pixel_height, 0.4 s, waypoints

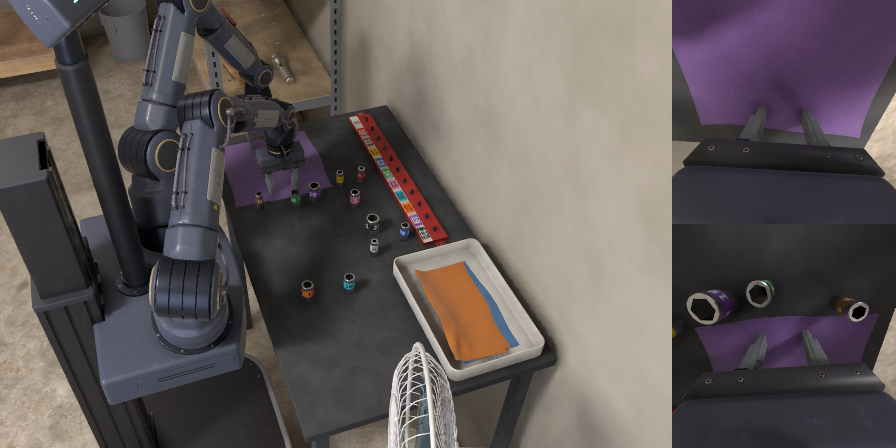R -138 1212 1357, 0 100 0, -95 0 -32, 50. L -202 1212 1537, 0 100 0, -94 0 -33, 50. Base. Camera 1225, 0 70 71, 100 0 0

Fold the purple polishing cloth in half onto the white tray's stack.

R282186013500500500490 L262143010500500500490 B500500500
